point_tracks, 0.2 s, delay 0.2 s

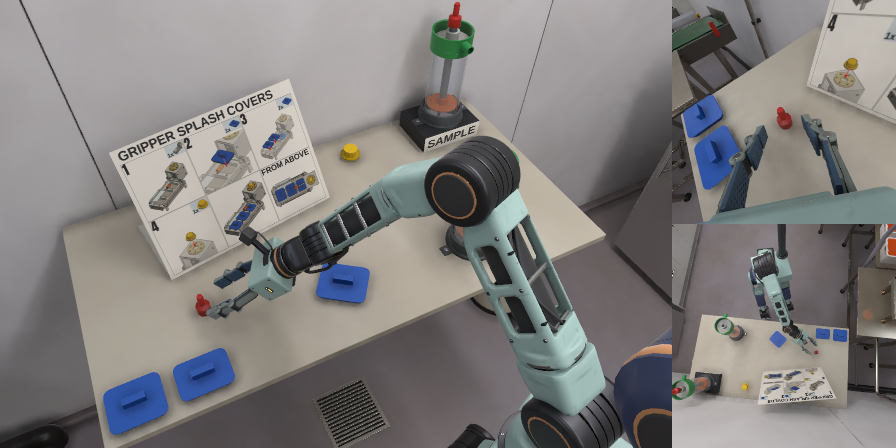R -231 145 1124, -74 40 53, 6 -75 66, 62. Camera 999, -1 -65 -76
0: (260.2, 273.7, 1.060)
1: (216.0, 312.4, 1.097)
2: (223.8, 278.3, 1.151)

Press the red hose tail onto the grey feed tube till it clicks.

0: (245.7, 281.1, 1.084)
1: (203.3, 314.5, 1.126)
2: (209.8, 288.3, 1.167)
